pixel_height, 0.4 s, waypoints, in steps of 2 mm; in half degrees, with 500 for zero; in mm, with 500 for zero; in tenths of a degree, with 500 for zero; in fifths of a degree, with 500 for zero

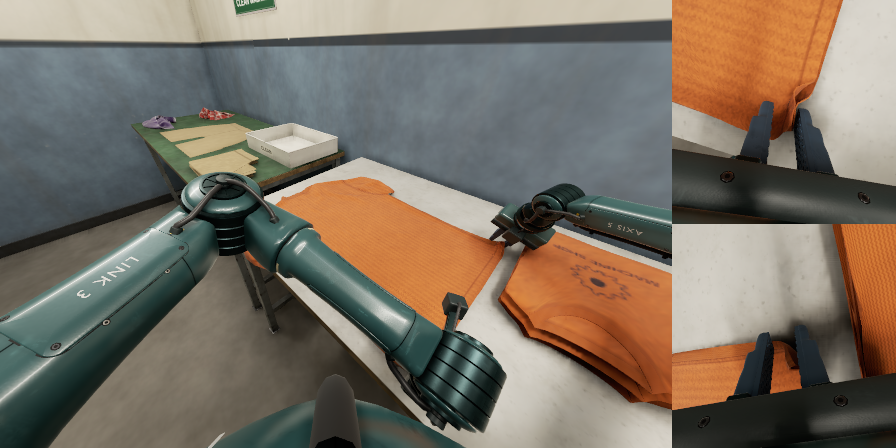R 463 426 472, 11 89 45, 68 26 -69, 22. L 141 426 156, 14 91 38, 75 15 -65, 21. Base. Head 0 38. Camera 1253, 0 61 79, 100 0 0

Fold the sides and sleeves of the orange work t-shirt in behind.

R503239416496500499504 L422366415500499500505 B500500500
